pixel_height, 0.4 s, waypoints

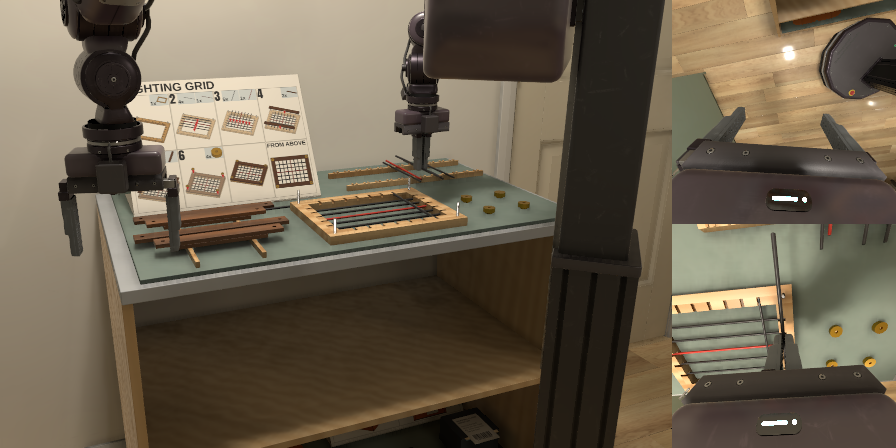R 185 362 1460, 0 100 0, 93 0 37, 4. L -268 302 808, 0 100 0, 99 0 12, 110. Base. Camera 463, 0 32 95, 100 0 0

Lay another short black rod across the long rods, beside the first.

R406176093500500500496 L125242162 B500500500
